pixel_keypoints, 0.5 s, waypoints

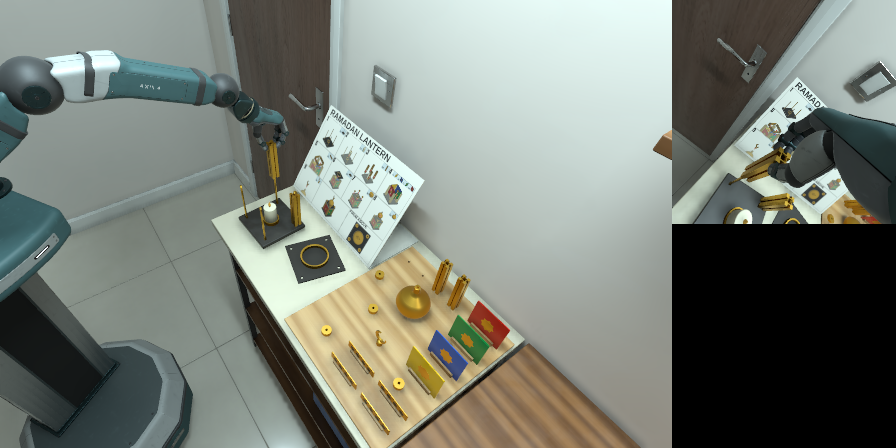R -182 -223 1147, -3 67 74, 83 -40 40, 17, tips 15 30 124, 23 61 125, 6 63 125. Base. Camera 943, 3 -68 -73

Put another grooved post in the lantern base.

R433361552434413551440410545t501515496i499493498m499493497 B500500500
